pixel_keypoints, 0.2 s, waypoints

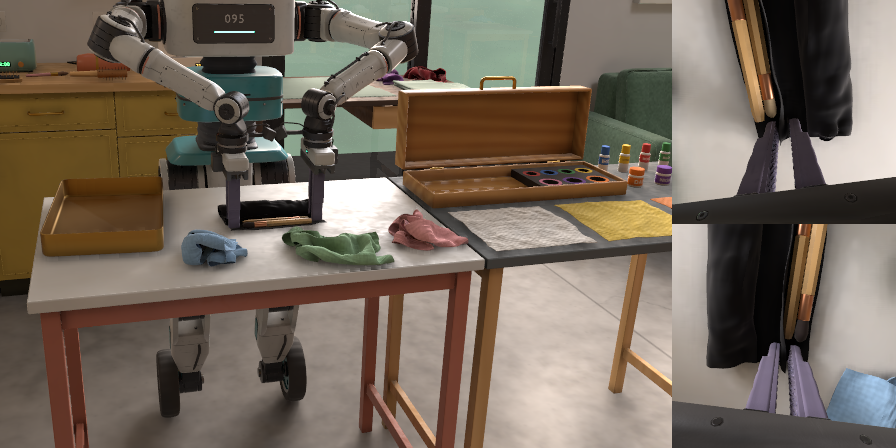R -231 -8 1735, -4 92 39, 29 39 -88, 11. L -48 -26 1800, -4 92 40, -28 -39 88, 15. Base. Camera 618, 3 -94 -35

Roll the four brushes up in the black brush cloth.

R396418500396488502398498498 L480409500 B500500500
